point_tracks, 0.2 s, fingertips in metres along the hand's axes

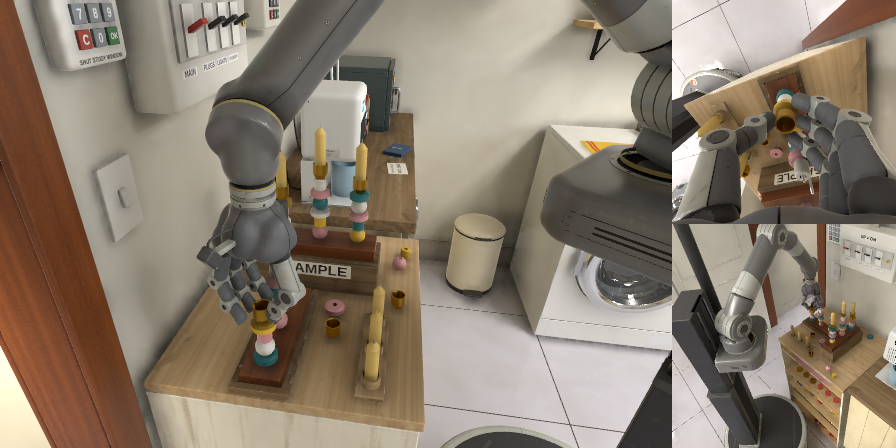R -112 123 639, -2 88 48, -86 -26 44, 24, tips 0 -22 175, 30 18 177, 0 25 179, -30 17 177. Base. Camera 564, 2 -87 -48
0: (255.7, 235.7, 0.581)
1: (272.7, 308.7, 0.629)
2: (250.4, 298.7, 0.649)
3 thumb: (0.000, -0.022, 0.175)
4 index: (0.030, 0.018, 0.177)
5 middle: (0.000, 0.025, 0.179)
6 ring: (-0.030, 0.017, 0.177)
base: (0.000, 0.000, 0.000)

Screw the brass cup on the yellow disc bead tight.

0: (256.1, 235.5, 0.582)
1: (273.4, 308.5, 0.630)
2: (250.4, 298.3, 0.650)
3 thumb: (0.000, -0.024, 0.175)
5 middle: (0.000, 0.026, 0.179)
